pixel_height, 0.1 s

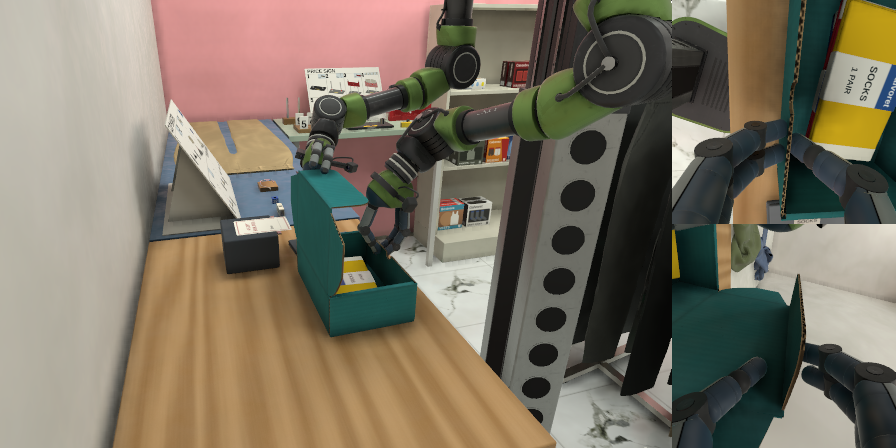R -37 251 820, 1 0 -100, 31 -95 0, 26, tips 0 -23 146, 12 17 146, -12 22 146. L 90 394 817, -10 99 -3, -95 -10 -28, 0, tips 0 10 144, 12 -5 146, -12 -5 145. Base. Camera 464, 0 39 92, 100 0 0

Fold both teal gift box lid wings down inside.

R314171221500498494497t500500501i500496498m500500500 L381246070t500487494i500510495m500509495 B500500500
